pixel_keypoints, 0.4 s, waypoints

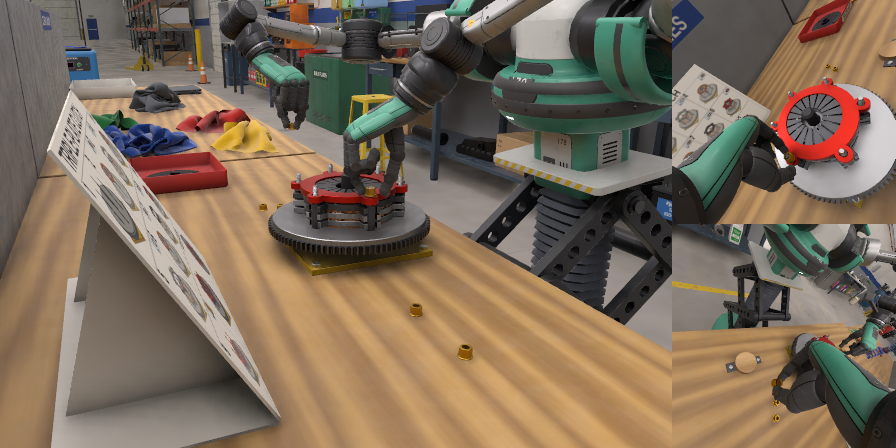R -89 -204 1156, 1 95 32, 88 14 -45, 1, tips 17 35 124, 16 57 126, 7 45 63, -10 43 56, -22 42 50. L 54 -54 841, 2 94 34, 97 6 -24, 9, tips 15 -30 124, 15 -64 126, 7 -43 74, -10 -40 66, -22 -39 60. Base. Camera 342, -1 -95 -32

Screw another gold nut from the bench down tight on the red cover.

R453254500452346498459346501t501513496i502487495m500499500r500500500l501499501 L535319502544441514525445488t500500500i500500500m500500500r500500499l501500500 B500500500
